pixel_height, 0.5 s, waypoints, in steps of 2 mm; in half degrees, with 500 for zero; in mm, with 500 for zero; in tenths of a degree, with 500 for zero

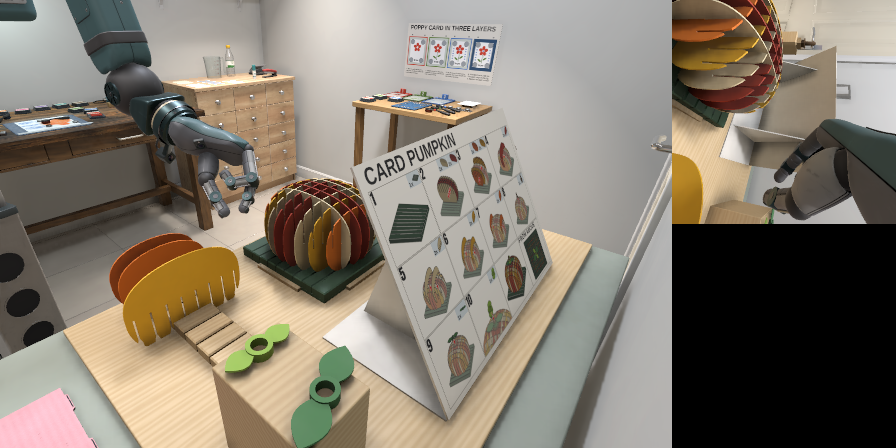R -138 225 468, 23 64 -73, 97 -12 20, 3, tips 16 34 125, 16 60 125, 6 44 74. Base. Camera 1246, 1 47 88, 100 -1 0

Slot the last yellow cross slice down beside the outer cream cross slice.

R233205510500500500501t500500500i500500500m500500499 B656479338
